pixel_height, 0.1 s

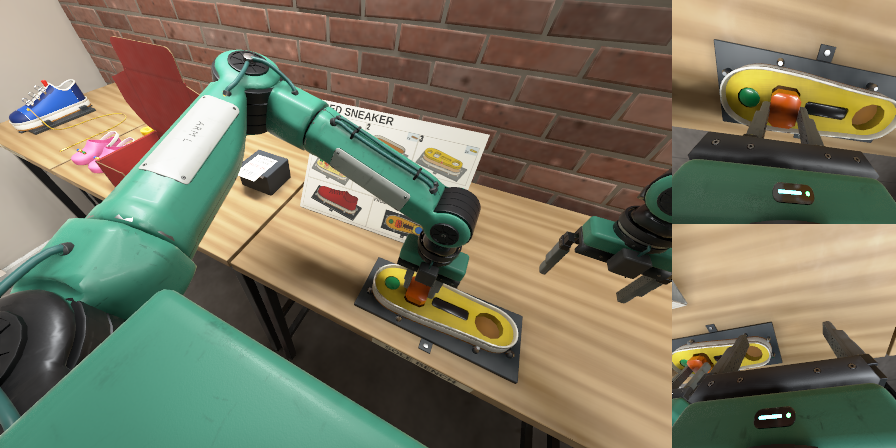R 442 428 258, 0 100 0, 88 0 -48, 110. L 173 506 291, 0 100 1, 88 1 -47, 41. Base. Camera 570, 0 73 68, 100 0 0

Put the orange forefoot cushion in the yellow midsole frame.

R583279142 L419286062500500500498 B500500500
